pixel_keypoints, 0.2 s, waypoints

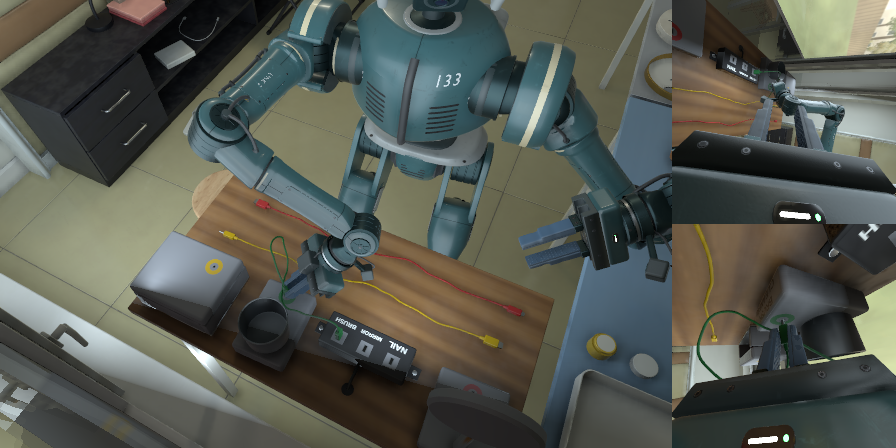R -89 129 958, -65 53 54, 22 82 -54, 12. L 290 40 712, -89 34 31, -45 -70 -55, 32. Base. Camera 936, -3 -55 -83

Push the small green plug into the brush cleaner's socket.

R492557515454593512456606519 L779498501 B500500500
